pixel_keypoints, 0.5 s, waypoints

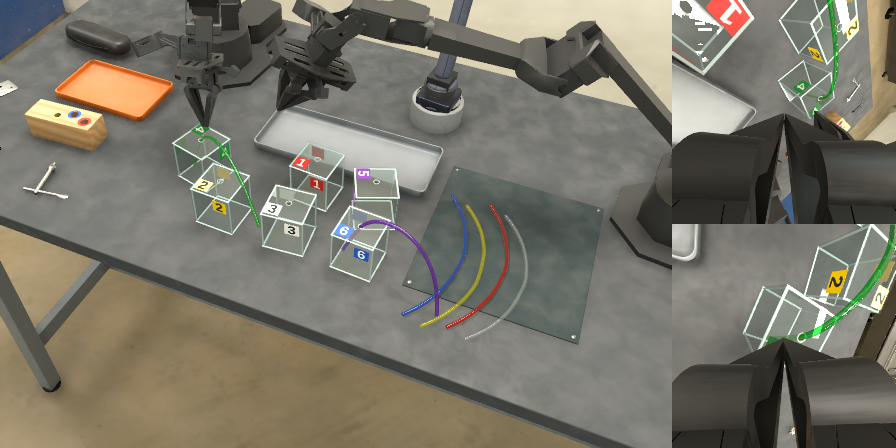R -225 -175 1145, -7 92 39, -6 39 -92, 0. L -89 -196 1092, -60 51 61, -76 -13 -64, 1. Camera 826, 3 -68 -73

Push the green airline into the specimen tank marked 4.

R364249501366354499363359498 L488244500440316501449319498
